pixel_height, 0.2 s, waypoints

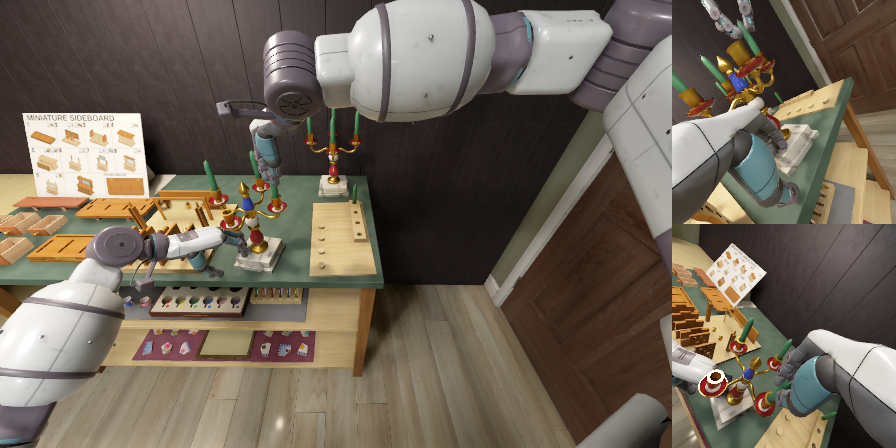R -145 276 512, -7 100 6, -44 -9 89, 4, tips 21 44 153, 34 69 155, 9 68 155. L -296 525 474, 25 93 26, -68 36 -63, 61, tips 22 -17 153, 30 -99 154, 6 -99 154. Base. Head -24 40. Camera 568, 0 64 77, 100 0 0

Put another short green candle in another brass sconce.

R271174290500500500503t500498500i500501500m500502500 L231265026495500502485t500501500i500500500m500509501 B500500500
